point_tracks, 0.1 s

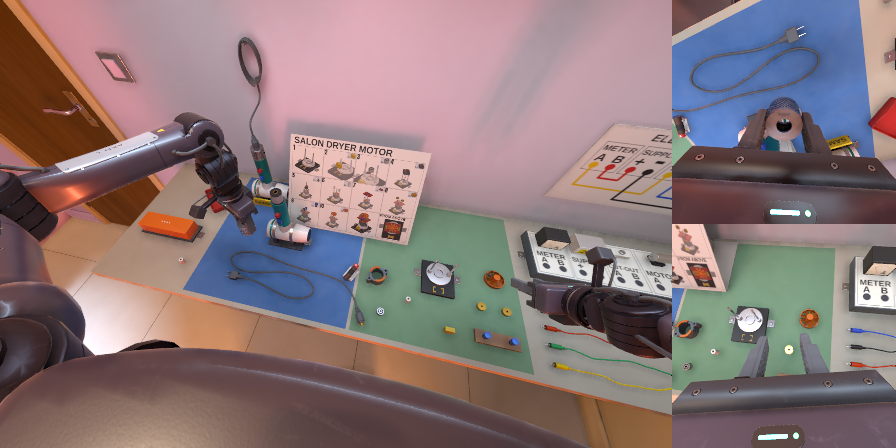R 426 133 557, 2 -4 100, 100 3 -2, 39. L -254 0 705, 0 58 81, -77 -51 37, 42. Base. Camera 755, 0 -59 -81
0: (577.7, 301.6, 0.437)
1: (513.3, 282.2, 0.557)
2: (540.2, 283.3, 0.556)
10: (230.1, 194.2, 0.607)
11: (237.8, 217.4, 0.716)
12: (251.9, 228.8, 0.693)
base: (0.000, 0.000, 0.000)

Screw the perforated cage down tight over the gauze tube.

0: (577.6, 301.7, 0.437)
1: (513.2, 282.3, 0.557)
2: (540.2, 283.3, 0.556)
10: (232.0, 184.3, 0.593)
11: (238.7, 211.0, 0.699)
12: (254.7, 219.4, 0.682)
